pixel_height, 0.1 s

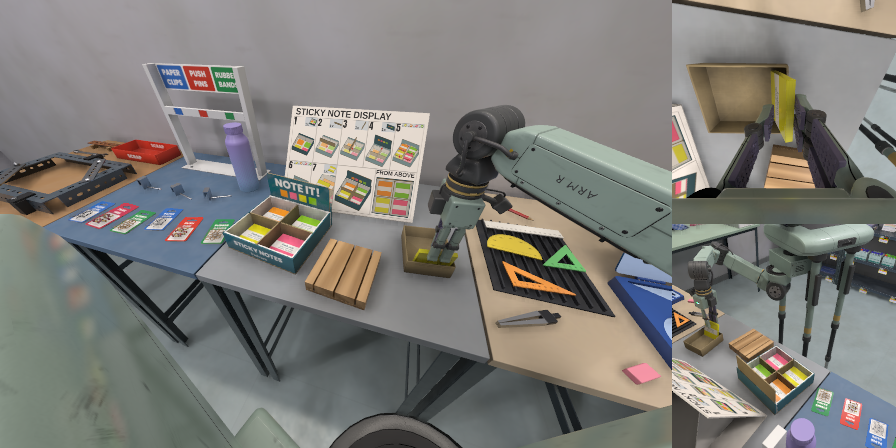R 224 354 340, 0 100 0, -16 0 -99, 24. Base. Camera 443, 0 64 77, 100 0 0

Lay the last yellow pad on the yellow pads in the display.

R436244087500500500500 B500500500
